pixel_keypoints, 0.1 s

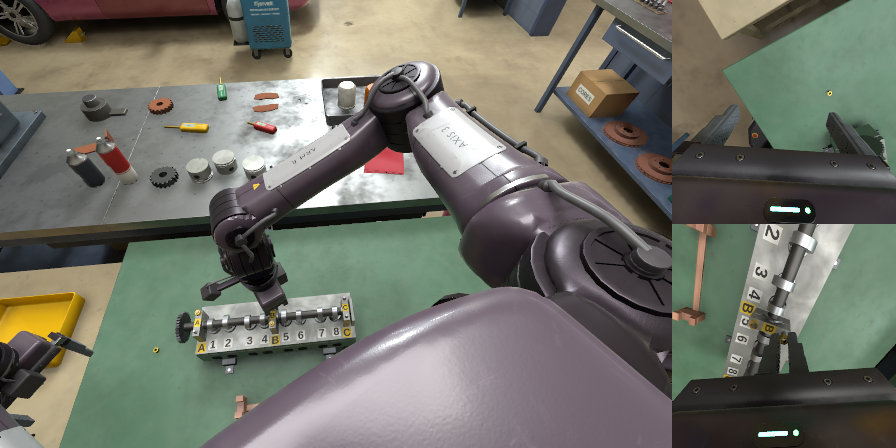R -141 169 670, 0 58 81, -54 -68 49, 9. L -497 284 546, 0 59 81, 41 -74 53, 110. Base. Head -36 54. Camera 792, 0 -59 -81

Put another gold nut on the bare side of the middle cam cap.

R425580509438621511433611504 L161716500 B500500500
